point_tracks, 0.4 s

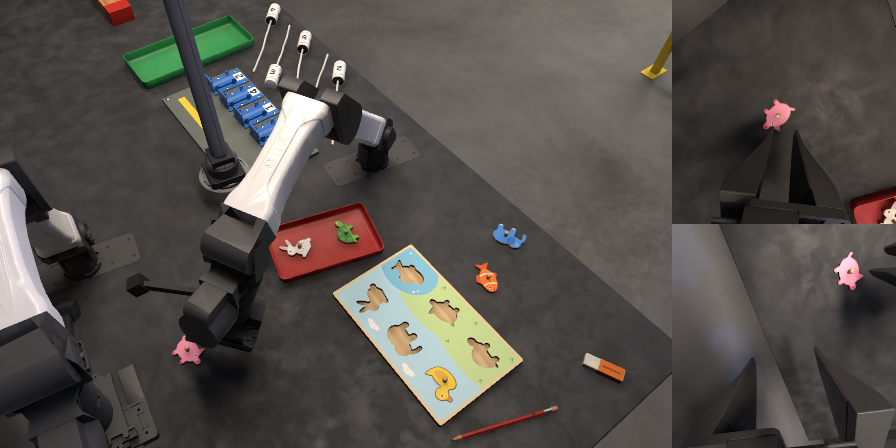R -311 243 726, -5 58 81, 87 -38 32, 75. L -224 166 862, -30 60 74, 16 -74 66, 26. Camera 1697, 0 -60 -80
0: (67.5, 374.9, 0.628)
1: (62.2, 425.1, 0.711)
2: (134.7, 390.4, 0.741)
10: (201.6, 290.0, 0.773)
11: (197.1, 316.5, 0.877)
12: (187.4, 341.6, 0.847)

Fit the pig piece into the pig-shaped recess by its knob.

0: (67.6, 374.8, 0.628)
1: (62.3, 425.1, 0.711)
2: (134.7, 390.4, 0.741)
10: (193.6, 297.5, 0.785)
11: (190.6, 322.1, 0.890)
12: (179.9, 346.8, 0.860)
